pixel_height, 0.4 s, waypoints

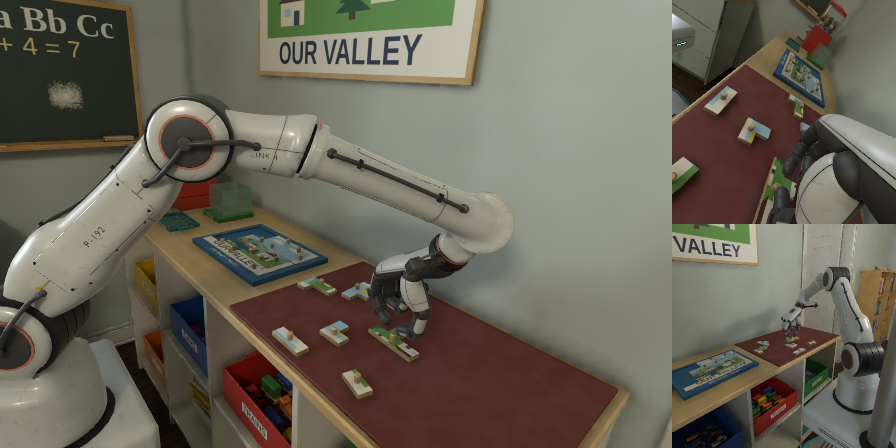R 135 439 661, 0 100 0, -54 0 84, 8, tips 24 46 154, 25 88 157, 9 62 105, -14 57 94, -31 55 85. Base. Camera 479, 2 33 94, 100 -5 0

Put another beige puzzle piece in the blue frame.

R392338019500500500499t500500500i500499500m500500500r500500500l500500500 B500500500
